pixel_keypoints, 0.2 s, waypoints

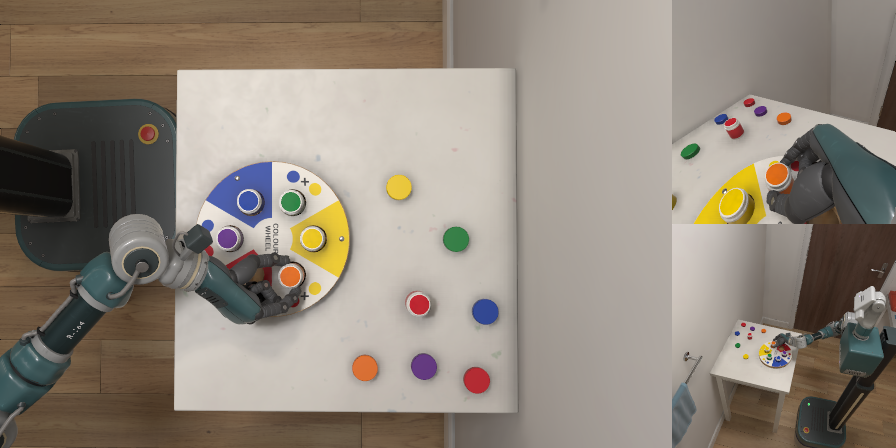R -69 78 1004, 70 -24 67, 35 94 -2, 19, tips 15 23 124, 15 68 125, 7 45 63, -10 42 56, -22 41 51. Camera 1052, -3 -3 -100

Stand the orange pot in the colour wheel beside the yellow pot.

R385618509449568508455590509t502517496i503482495m500499500r500500501l501500501
